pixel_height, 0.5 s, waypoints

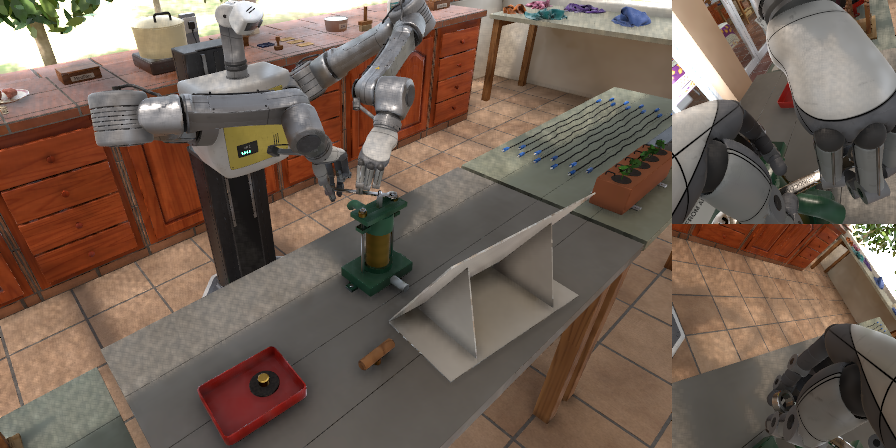R -21 563 947, 16 98 -6, 33 0 94, 5, tips 17 40 135, 26 61 135, 7 61 135, -11 44 71. L 46 545 930, -19 98 1, 25 4 97, 9, tips 17 -33 123, 18 -70 124, 7 -47 80, -11 -43 71. Base. Camera 765, -2 57 82, 100 3 0

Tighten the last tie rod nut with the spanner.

R333190202500504500499t500501499i500499500m500500500r500500500 L361188220500504500500t500500500i500500500m500500500r500500500 B500500500
